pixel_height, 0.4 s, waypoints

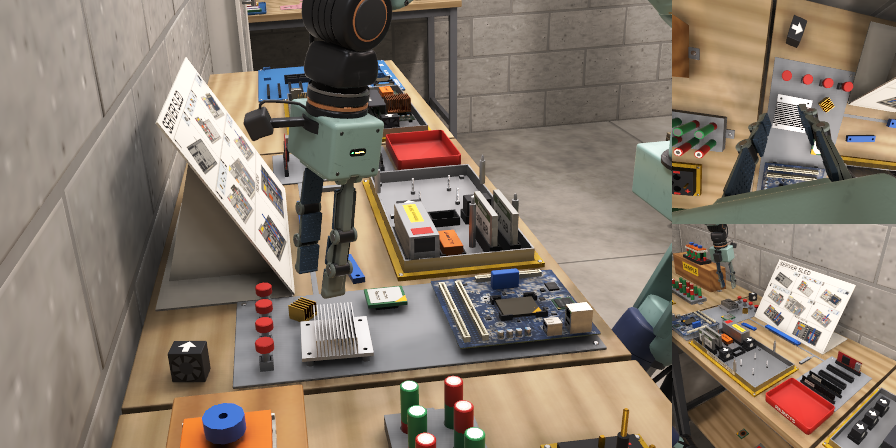R -40 385 771, -16 99 2, -50 -9 86, 49. Base. Camera 511, -2 40 92, 100 6 0

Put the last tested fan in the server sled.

R209298097489557511500
